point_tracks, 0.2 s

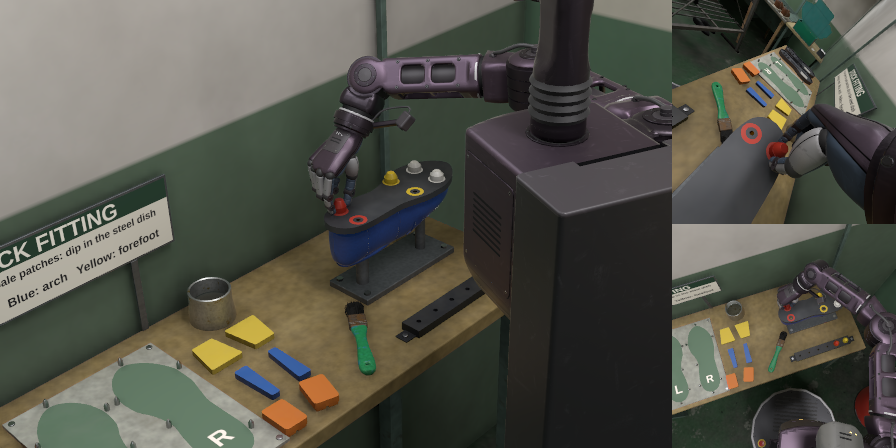R 5 -31 1634, 5 86 51, -70 39 -60, 10, tips 12 23 105, 13 55 106, 5 37 62, -8 34 55, -18 32 50. Base. Camera 959, -5 -86 -50
0: (334.3, 134.4, 1.573)
1: (344.6, 199.6, 1.643)
2: (331.2, 206.9, 1.624)
3: (0.012, 0.023, 0.105)
4: (0.013, 0.055, 0.106)
5: (0.005, 0.037, 0.062)
6: (-0.008, 0.034, 0.055)
7: (-0.018, 0.032, 0.050)
base: (0.000, 0.000, 0.000)

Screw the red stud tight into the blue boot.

0: (334.0, 134.4, 1.574)
1: (343.9, 201.5, 1.638)
2: (332.6, 204.8, 1.631)
3: (0.013, 0.028, 0.104)
4: (0.014, 0.048, 0.104)
5: (0.005, 0.037, 0.061)
6: (-0.008, 0.034, 0.054)
7: (-0.018, 0.032, 0.049)
